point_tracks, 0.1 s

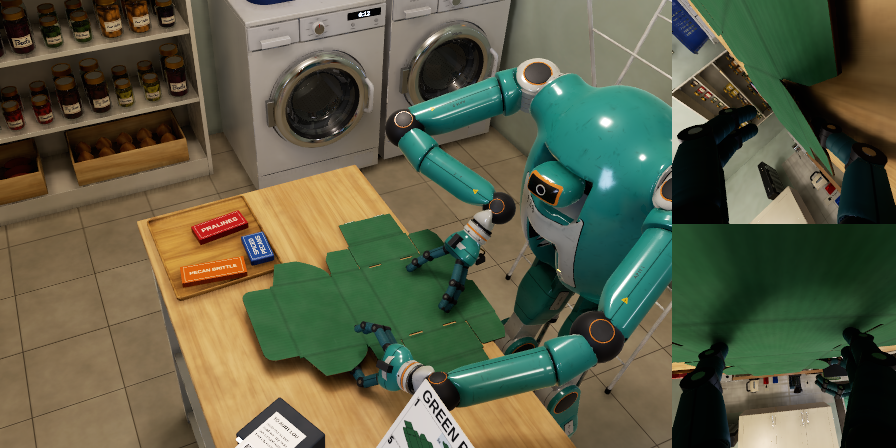R 212 139 1637, -65 74 17, 45 55 -71, 126, tips 0 -73 146, 12 72 147, -12 74 147. L 46 255 1468, -61 -21 77, -32 95 0, 59, tips 0 39 146, 12 -38 146, -12 -37 147. Base. Camera 2044, 0 -76 -65
0: (463.5, 245.0, 1.617)
1: (411.2, 265.0, 1.689)
2: (445.7, 303.8, 1.585)
3: (0.000, -0.073, 0.146)
4: (0.012, 0.072, 0.147)
5: (-0.012, 0.074, 0.147)
10: (397.0, 368.4, 1.376)
11: (351.2, 365.5, 1.468)
12: (363.7, 329.0, 1.468)
13: (0.000, 0.039, 0.146)
14: (0.012, -0.038, 0.146)
15: (-0.012, -0.037, 0.147)
base: (0.000, 0.000, 0.000)

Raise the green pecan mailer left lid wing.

0: (464.3, 244.9, 1.619)
1: (412.3, 265.0, 1.691)
2: (446.7, 303.7, 1.588)
3: (0.000, -0.074, 0.146)
4: (0.012, 0.074, 0.147)
10: (398.6, 367.9, 1.377)
11: (352.7, 365.2, 1.468)
12: (365.2, 328.5, 1.469)
13: (0.000, 0.039, 0.145)
15: (-0.012, -0.038, 0.146)
base: (0.002, 0.000, 0.000)
